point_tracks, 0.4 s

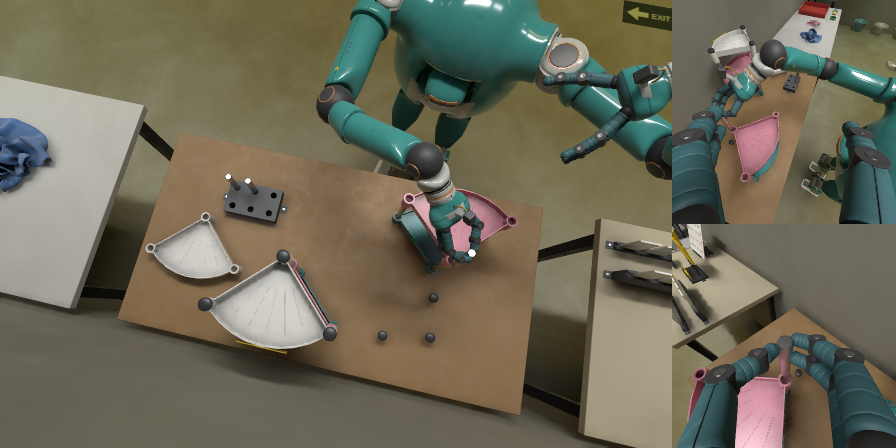R 288 58 830, 50 77 40, -79 59 -14, 10, tips 0 -14 145, 12 15 146, -12 13 146. L 403 -191 685, -81 21 55, -10 -97 22, 126, tips 0 75 145, 12 -74 147, -12 -74 147. Base. Camera 1208, -1 -22 -98
0: (446.3, 206.4, 0.782)
1: (472.8, 245.6, 0.833)
2: (462.4, 254.0, 0.828)
3: (0.000, -0.014, 0.145)
4: (0.012, 0.015, 0.146)
5: (-0.012, 0.013, 0.146)
10: (644.4, 89.4, 0.619)
11: (551.2, 80.0, 0.701)
12: (570.0, 154.4, 0.669)
13: (0.000, 0.075, 0.145)
14: (0.012, -0.074, 0.147)
15: (-0.012, -0.074, 0.147)
base: (0.000, 0.000, 0.000)

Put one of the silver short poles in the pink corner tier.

0: (445.9, 206.5, 0.785)
1: (470.6, 247.0, 0.834)
2: (463.8, 252.5, 0.831)
3: (0.000, -0.003, 0.140)
4: (0.012, 0.006, 0.143)
5: (-0.012, 0.006, 0.143)
10: (644.5, 89.2, 0.619)
11: (551.3, 79.9, 0.701)
12: (570.1, 154.2, 0.669)
